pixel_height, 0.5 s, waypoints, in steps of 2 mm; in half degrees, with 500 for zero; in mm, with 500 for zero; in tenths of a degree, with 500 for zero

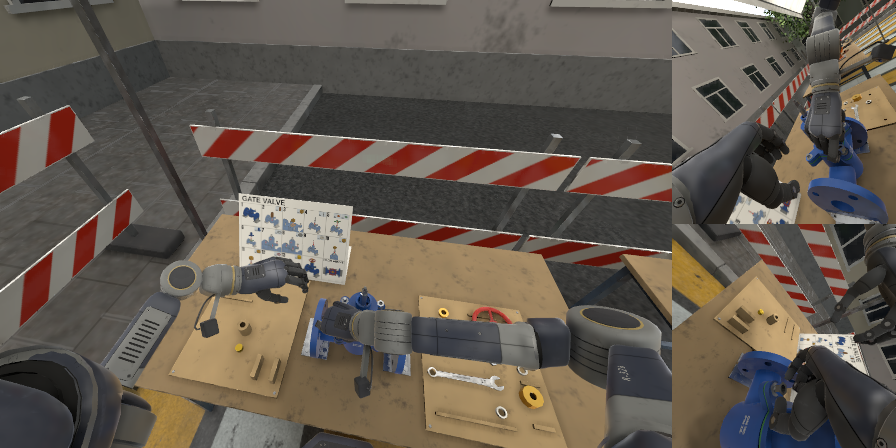R 10 655 272, 10 96 28, -94 0 34, 15, tips 17 26 106, 17 68 107, 7 44 73, -10 41 64, -22 40 58. L -101 547 319, 43 89 15, -84 46 -30, 40, tips 15 -19 124, 21 -74 125, 4 -74 125, -12 -75 122, -28 -77 109. Base. Camera 1565, 0 70 71, 100 0 0

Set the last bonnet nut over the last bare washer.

R339327467500500500501t500500500i500500500m500500501r500499502l501500502 L292292509500500500501t500500499i500500500m500500500r500500500l500500500 B500500500
